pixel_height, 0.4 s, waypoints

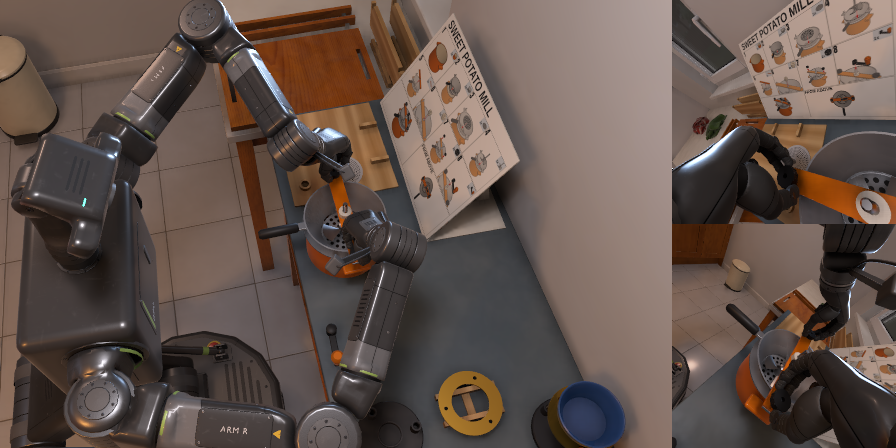R 51 1030 557, -1 100 3, -36 -3 93, 24, tips 14 28 124, 24 67 125, 7 66 126, -10 40 66, -21 39 60. L 4 1029 747, 1 100 3, -55 3 -84, 23, tips 16 -28 124, 24 -65 125, 6 -66 125, -10 -40 65, -21 -39 58. Base. Camera 1182, 1 86 52, 100 -1 0

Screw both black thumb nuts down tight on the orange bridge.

R357250153500592500483t502514497i499494499m499491497r500500495l501501496 L332170154499592501484t500487497i499507498m500506498r500500495l501500496 B500500500
